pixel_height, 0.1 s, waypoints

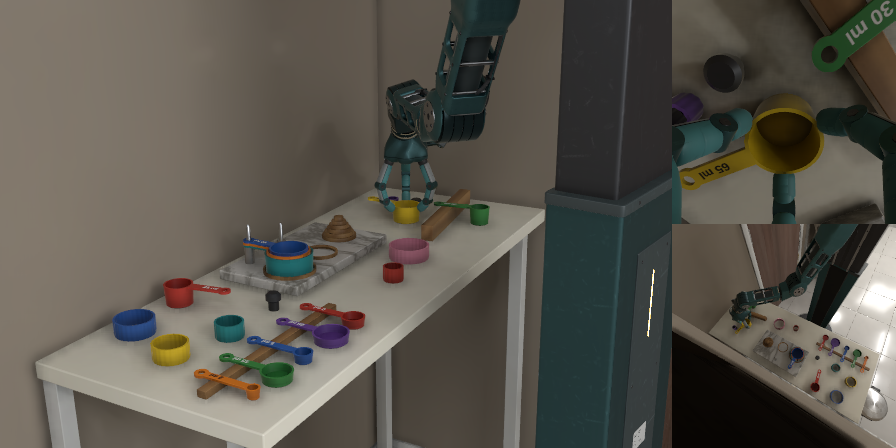R 131 550 1800, 0 100 0, -7 0 -100, 54, tips 0 -35 152, 31 18 152, -31 18 152. Base. Camera 590, -1 31 95, 100 3 0

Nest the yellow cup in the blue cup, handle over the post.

R405200042500501500486t500507498i490495497m510495497 B501500501
